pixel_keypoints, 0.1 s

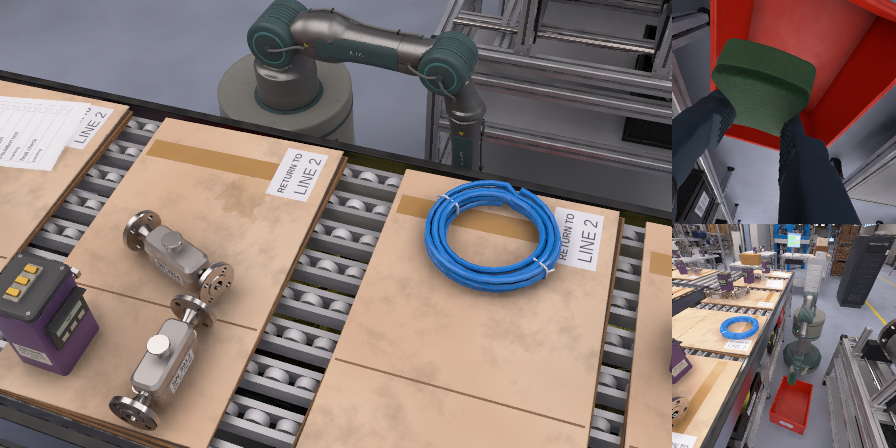R 407 98 2013, 36 72 60, 43 -70 57, 47. Camera 1975, -6 -65 -76

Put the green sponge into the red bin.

R643522515643580521650556518
